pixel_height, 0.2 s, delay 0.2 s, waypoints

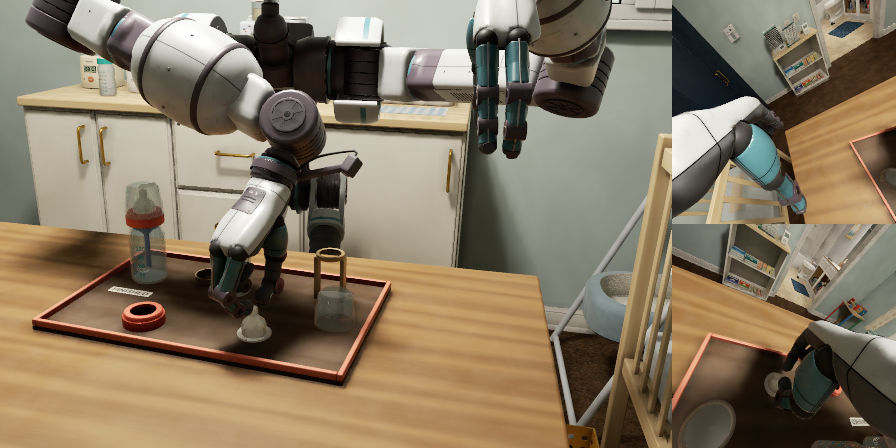R -105 391 766, 1 100 -1, -59 0 -81, 3, tips 24 41 134, 27 75 136, 9 54 93. L 173 131 713, 0 100 0, 11 0 99, 119, tips 22 14 152, 30 -130 154, 6 -130 154. Camera 436, 1 33 94, 100 -2 0

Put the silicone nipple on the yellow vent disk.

R251313036500500500497t500503500i500494500m500500500 L488124304
